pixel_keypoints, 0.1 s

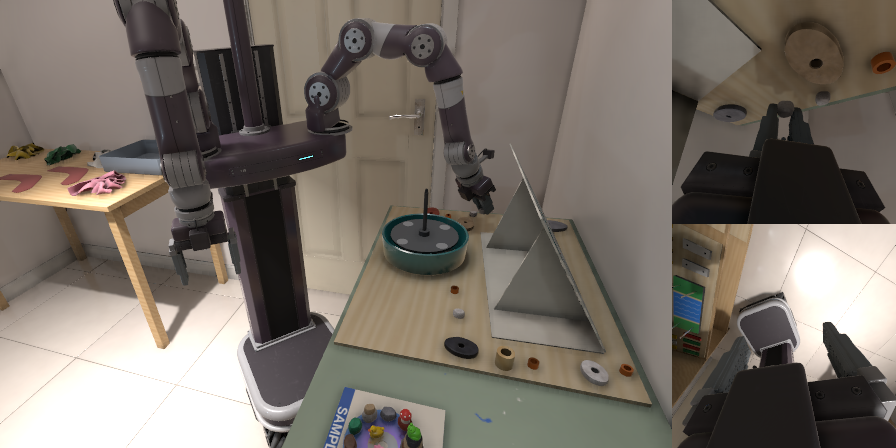R -257 98 773, 6 88 47, -96 19 -23, 94. L 439 -50 1103, 53 62 58, -42 -40 81, 17. Base. Camera 1367, -6 -88 -47

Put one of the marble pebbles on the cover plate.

R362492500403560500347578500 L624419485634460480640464492 B500500500
